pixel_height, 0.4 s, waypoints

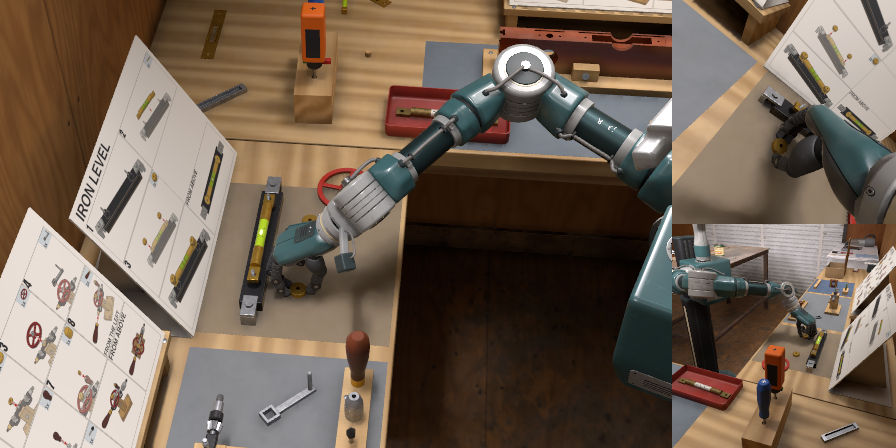R -81 1411 1157, 0 100 0, -99 0 11, 23, tips 15 28 124, 24 67 126, 6 66 125, -10 40 66, -21 39 60. Base. Camera 1426, -1 74 68, 100 1 0

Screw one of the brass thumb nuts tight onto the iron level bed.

R298286016500500500484t500508498i499494498m500497500r500500498l500500498 B500500500
